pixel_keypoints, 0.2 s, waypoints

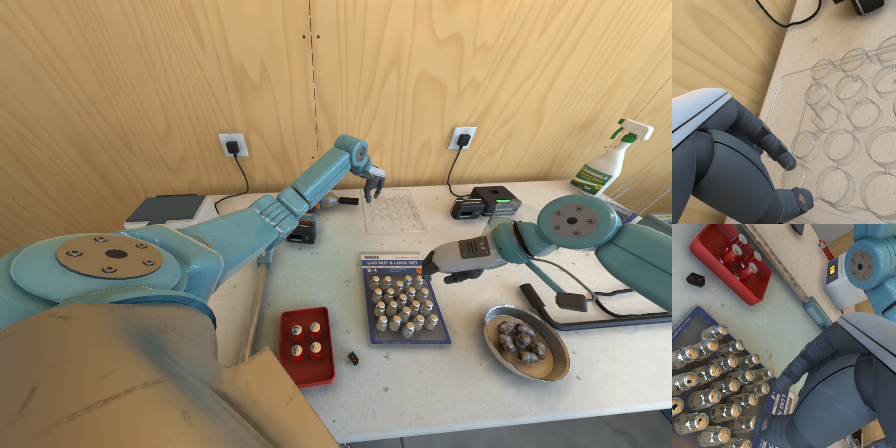R 206 108 449, 3 55 84, -99 -11 11, 12, tips 15 28 124, 16 66 125, 6 43 74. L 122 -90 752, 0 73 68, -70 49 -52, 11, tips 15 -29 124, 16 -65 126, 6 -45 63. Base. Head 45 43. Camera 533, 0 -73 -68

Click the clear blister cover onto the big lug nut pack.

R628540496608582498595579496t500503500i500496500m500500499 L539413485533463491537460483t504470488i505533485m500500500
